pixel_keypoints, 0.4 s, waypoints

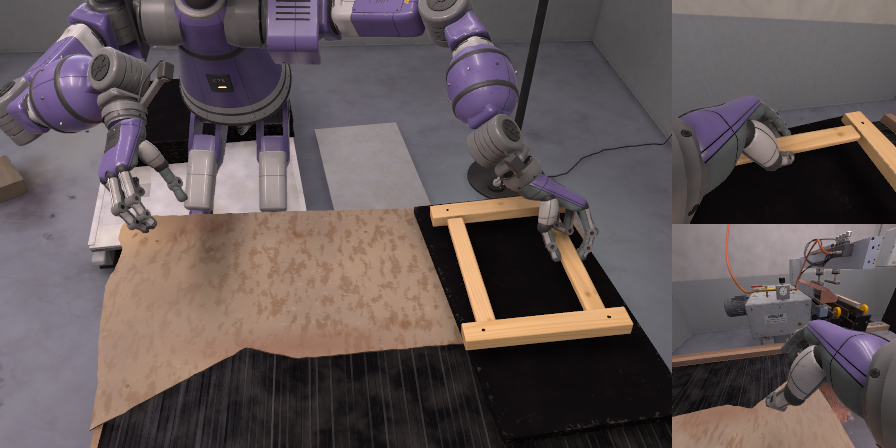R -252 -24 956, 53 81 25, -37 49 -79, 71, tips 15 4 124, 23 90 125, 6 90 125, -10 40 66. L 382 48 1090, 8 99 10, -99 9 -7, 23, tips 14 -32 124, 24 -70 125, 6 -71 124, -10 -43 56. Camera 839, 0 -76 -65

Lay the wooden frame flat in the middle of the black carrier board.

R277371500345452502308498498t500500500i500500500m500501500r500500500 L741447506737555509754551509t510470487i498514497m499510498r500500500
